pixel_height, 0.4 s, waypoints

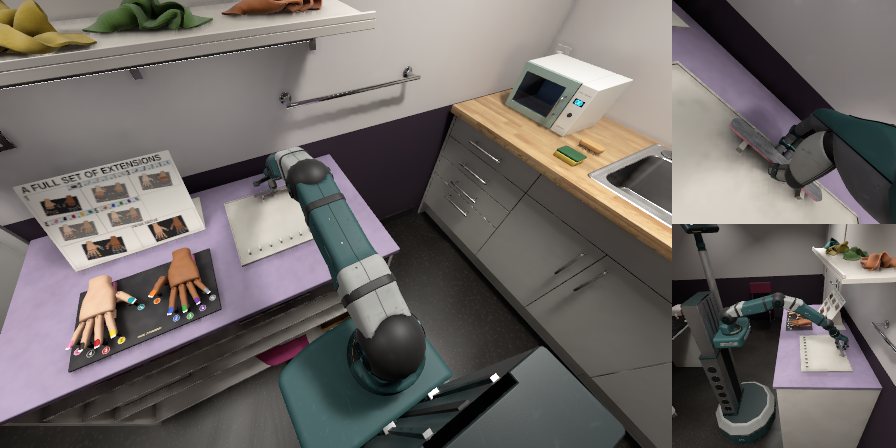R -261 753 782, -1 100 0, -43 0 90, 14, tips 15 31 123, 21 60 125, 4 60 125. Base. Head -29 52. Camera 781, 0 78 62, 100 0 0

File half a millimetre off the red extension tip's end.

R273188030500500500487t503526490i499482493m501490496 B500500500 E499500
